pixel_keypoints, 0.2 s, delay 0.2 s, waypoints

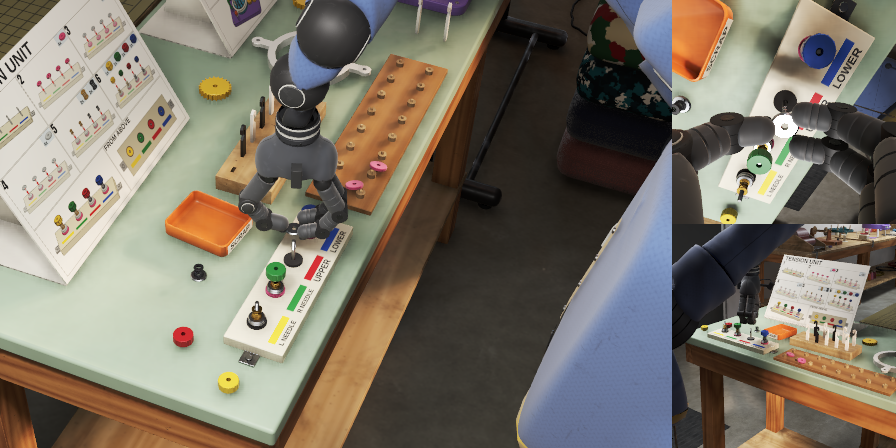R -61 6 1617, -6 72 69, 100 2 6, 12, tips 0 -19 159, 15 15 160, -15 15 160. Base. Camera 2071, 6 -72 -69

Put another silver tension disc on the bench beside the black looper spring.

R446401485436497487450496486t500502498i500499499m500498499 B500500500
